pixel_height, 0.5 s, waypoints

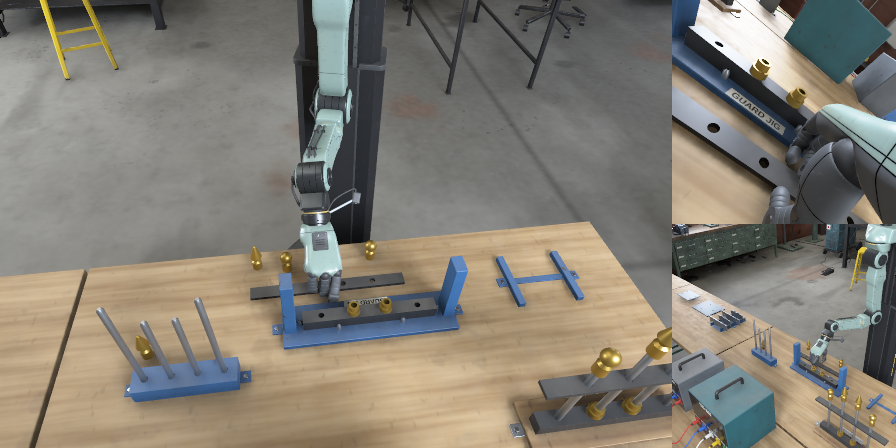R -10 881 651, 0 100 -5, 13 -5 -99, 19, tips 22 30 129, 23 83 130, 8 52 89, -13 49 79. Camera 881, 1 72 70, 100 -1 0

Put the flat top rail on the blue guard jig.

R328285000505500500501t500501500i500501501m500500500r500500500
